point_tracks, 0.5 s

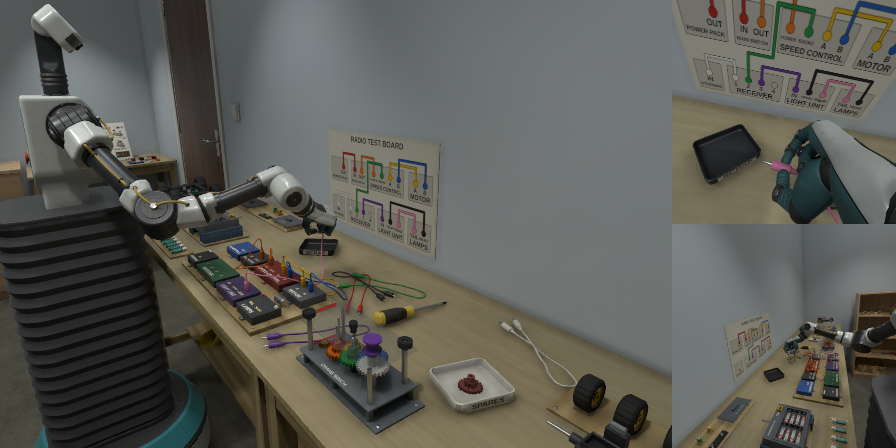R -51 28 1310, -11 72 69, 91 -20 35, 0, tips 17 36 106, 19 57 108, 7 45 62, -10 43 56, -22 42 51. Base. Camera 533, -3 -95 -31
0: (320.9, 201.8, 1.227)
1: (314.2, 233.5, 1.306)
2: (320.6, 232.0, 1.313)
3: (0.017, 0.036, 0.106)
4: (0.019, 0.057, 0.108)
5: (0.007, 0.045, 0.062)
6: (-0.010, 0.043, 0.056)
7: (-0.022, 0.042, 0.051)
base: (0.000, 0.000, 0.000)

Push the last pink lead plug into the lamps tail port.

0: (307.6, 183.1, 1.245)
1: (306.8, 221.8, 1.299)
2: (310.4, 218.7, 1.315)
3: (0.020, 0.054, 0.094)
4: (0.022, 0.039, 0.096)
6: (-0.011, 0.044, 0.055)
